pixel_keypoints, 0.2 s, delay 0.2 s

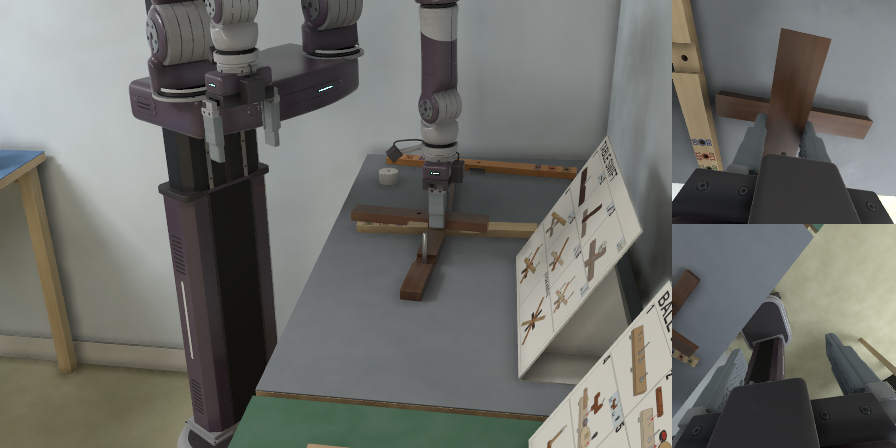R -145 -125 1265, 4 91 41, -77 29 -57, 94. L 202 -15 1555, 5 91 41, -29 40 -87, 40. Base. Camera 739, -4 -91 -41

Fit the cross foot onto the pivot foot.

R402271500 L608416485605510489609494483 B500500500
